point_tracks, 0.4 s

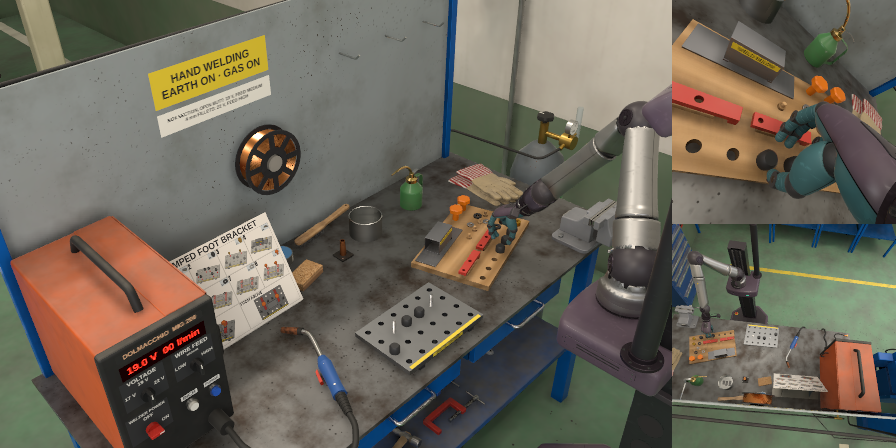R 511 42 2123, 4 83 56, -68 -39 62, 35, tips 15 22 125, 24 72 125, 7 72 126, -10 41 66, -21 39 60. Base. Camera 1332, -5 -82 -57
0: (504.8, 203.7, 2.055)
1: (508.6, 240.2, 2.105)
2: (493.7, 232.9, 2.140)
3: (0.015, 0.022, 0.125)
4: (0.024, 0.072, 0.125)
5: (0.007, 0.072, 0.126)
6: (-0.010, 0.041, 0.066)
7: (-0.021, 0.039, 0.060)
base: (0.000, 0.000, 0.000)

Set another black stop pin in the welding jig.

0: (504.4, 204.9, 2.058)
1: (508.2, 241.2, 2.109)
2: (493.4, 233.9, 2.143)
